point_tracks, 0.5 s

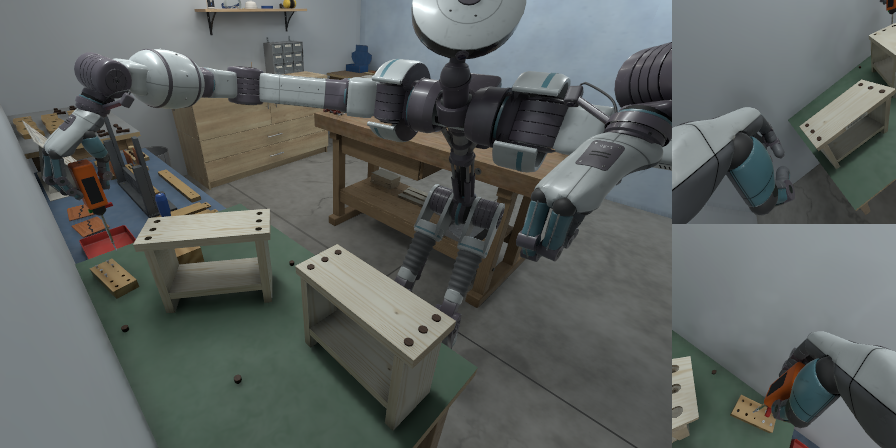R -573 -88 802, 1 83 55, -66 42 -62, 36, tips 22 31 153, 30 88 154, 6 88 154. L 291 41 481, 0 85 53, 81 -31 49, 6, tips 24 -39 133, 26 -78 136, 9 -54 93. Base. Camera 646, 0 -85 -53
0: (66.3, 135.1, 0.736)
1: (102.2, 181.2, 0.819)
2: (75.5, 189.7, 0.784)
3: (0.022, 0.031, 0.153)
4: (0.030, 0.088, 0.154)
5: (0.006, 0.088, 0.154)
10: (575.2, 173.0, 0.418)
11: (548.3, 249.2, 0.488)
12: (538.6, 255.8, 0.475)
13: (0.024, -0.039, 0.133)
14: (0.026, -0.078, 0.136)
15: (0.009, -0.054, 0.093)
base: (0.000, 0.000, 0.000)

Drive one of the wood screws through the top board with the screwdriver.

0: (73.9, 88.0, 0.653)
1: (108.3, 144.9, 0.735)
2: (88.8, 151.6, 0.705)
3: (0.024, 0.053, 0.147)
4: (0.030, 0.075, 0.151)
5: (0.006, 0.079, 0.152)
10: (575.6, 173.0, 0.418)
11: (548.6, 249.1, 0.488)
12: (538.9, 255.7, 0.475)
